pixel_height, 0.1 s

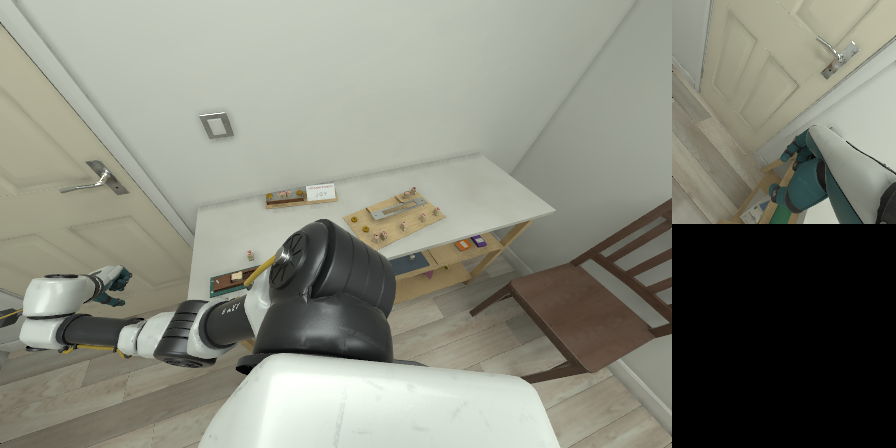R -615 623 265, 0 100 1, -54 -1 84, 21, tips 15 22 125, 15 72 126, 6 43 74, -10 40 66, -21 39 60. Base. Head -85 49. Camera 720, 1 76 65, 100 -1 0

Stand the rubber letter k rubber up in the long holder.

R125292096501500499498t501502500i500497500m500500500r500500499l501500499 B500500500 E500500
